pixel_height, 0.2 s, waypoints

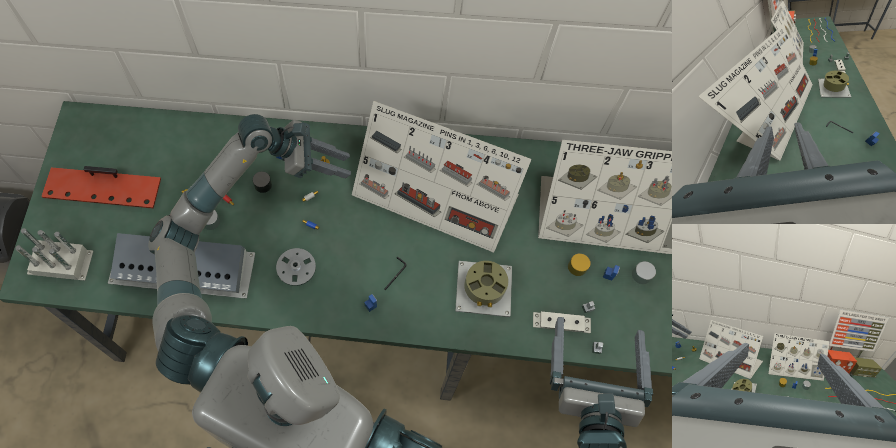R 407 1312 374, 20 31 93, 98 -3 -20, 128. L -64 1612 900, 76 65 2, 6 -3 -100, 40. Base. Camera 1846, -5 91 42, 100 5 0

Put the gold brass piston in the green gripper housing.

R598331535 L325151164497471528500 B500500499
